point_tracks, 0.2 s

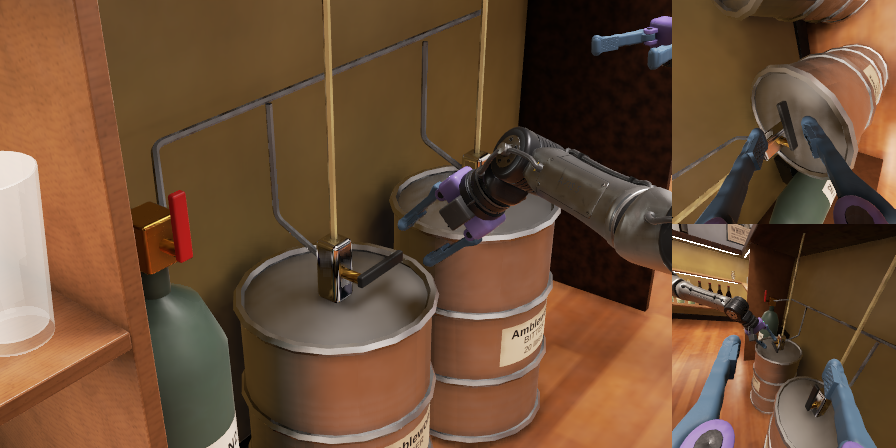R 436 -260 1256, -88 30 -37, -46 -34 82, 100. L 120 20 1156, -54 45 71, 57 82 -8, 44. Camera 1078, -3 -89 -46
0: (683.7, 33.1, 1.300)
1: (656.3, 57.4, 1.207)
2: (596.9, 43.6, 1.305)
10: (479.8, 196.0, 1.071)
11: (435.5, 256.2, 1.153)
12: (408.6, 218.4, 1.159)

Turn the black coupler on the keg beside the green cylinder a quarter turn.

0: (683.6, 33.1, 1.300)
1: (656.4, 57.4, 1.207)
2: (596.9, 43.5, 1.305)
10: (475.3, 199.3, 1.077)
11: (431.5, 258.9, 1.159)
12: (404.8, 221.3, 1.164)
